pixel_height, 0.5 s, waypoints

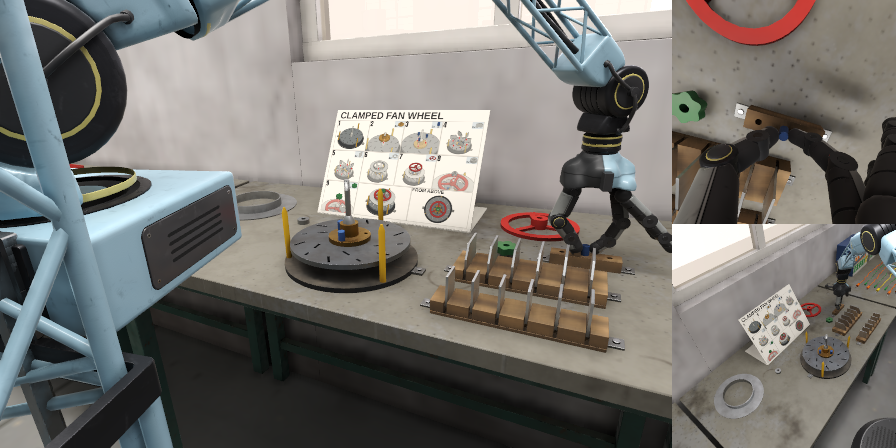R 454 352 763, 1 100 0, 97 -1 -25, 11, tips 0 -19 176, 30 123 158, 0 15 178, -30 124 157. Base. Camera 400, -2 35 94, 100 6 0

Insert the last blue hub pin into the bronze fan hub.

R585234064500501500489t500512496i500485511m500484493r500485511 B500500500
